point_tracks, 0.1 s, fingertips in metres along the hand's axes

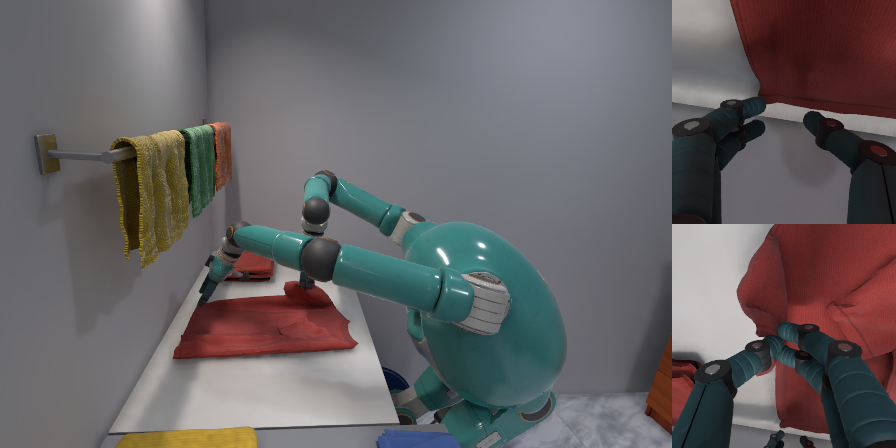R -89 172 1072, -16 88 45, 9 46 -88, 0, tips 0 -9 146, 12 3 147, -12 -1 146. L -376 206 1057, -54 76 36, 4 45 -89, 33, tips 0 26 145, 12 -24 147, -12 -25 147. Base. Camera 1356, 6 -96 -29
0: (309.7, 247.3, 1.018)
1: (304.2, 280.4, 1.081)
2: (304.3, 284.6, 1.063)
3 thumb: (0.000, -0.009, 0.146)
4 index: (0.012, 0.003, 0.147)
5 middle: (-0.012, -0.001, 0.146)
10: (221.2, 264.7, 1.014)
11: (200.6, 300.9, 1.034)
12: (205.8, 289.4, 1.081)
13 thumb: (0.000, 0.026, 0.145)
14 index: (0.012, -0.024, 0.147)
15 middle: (-0.012, -0.025, 0.147)
base: (0.000, 0.000, 0.000)

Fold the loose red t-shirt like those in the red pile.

0: (309.7, 247.3, 1.018)
1: (304.3, 280.5, 1.081)
2: (304.4, 284.7, 1.063)
3 thumb: (0.000, 0.020, 0.128)
4 index: (0.012, -0.022, 0.133)
5 middle: (-0.012, -0.021, 0.133)
10: (222.4, 264.6, 1.023)
11: (201.3, 300.5, 1.040)
12: (206.4, 289.7, 1.087)
13 thumb: (0.000, 0.025, 0.145)
14 index: (0.012, -0.023, 0.147)
15 middle: (-0.012, -0.024, 0.147)
